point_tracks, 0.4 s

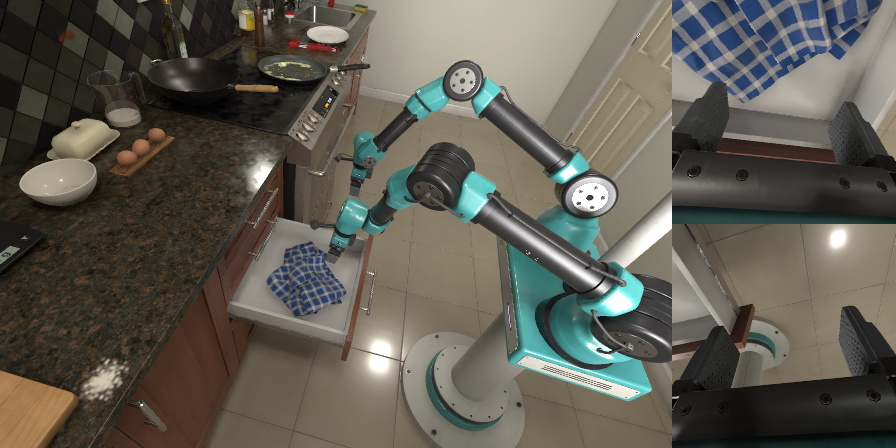R 88 -157 1342, -11 71 70, 28 -65 70, 94. L -6 86 1159, -31 64 70, 22 -67 71, 94. Camera 1522, 11 -71 -70
0: (361.3, 160.0, 1.259)
1: (353.1, 192.8, 1.302)
2: (359.7, 177.0, 1.383)
10: (344.7, 225.9, 1.075)
11: (336.8, 236.2, 1.200)
12: (329.7, 259.4, 1.119)

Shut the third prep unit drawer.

0: (361.2, 160.1, 1.259)
1: (353.0, 192.8, 1.302)
2: (359.6, 177.0, 1.382)
10: (370.4, 241.6, 1.038)
11: (360.4, 252.2, 1.159)
12: (355.4, 274.8, 1.086)
